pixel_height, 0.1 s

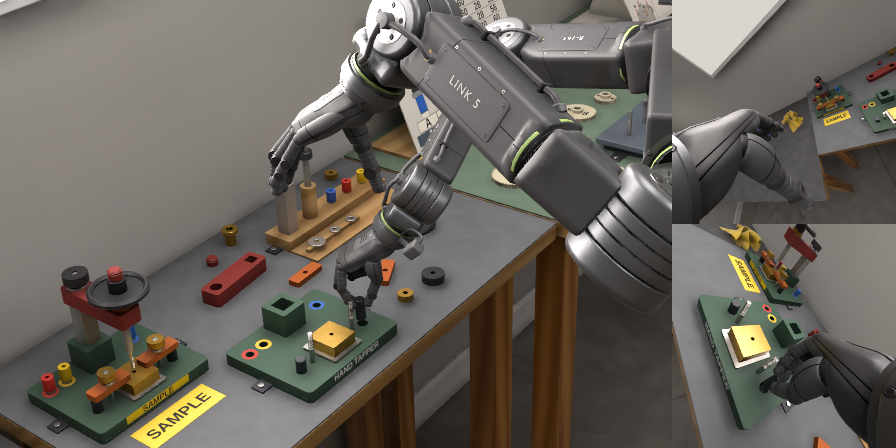R -26 948 1409, 0 100 0, -99 0 14, 8, tips 13 29 104, 20 50 105, 6 50 105, -9 35 47, -18 35 43. L -41 538 1022, 0 100 0, 97 0 -26, 81, tips 13 10 103, 18 -89 104, 3 -90 105, -11 -90 102, -24 -88 86. Base. Camera 1010, -3 50 87, 100 7 0

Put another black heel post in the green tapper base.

R360301059500500500492t501514495i499493498m499492496r500500500l500500500 L330180472 B500500500
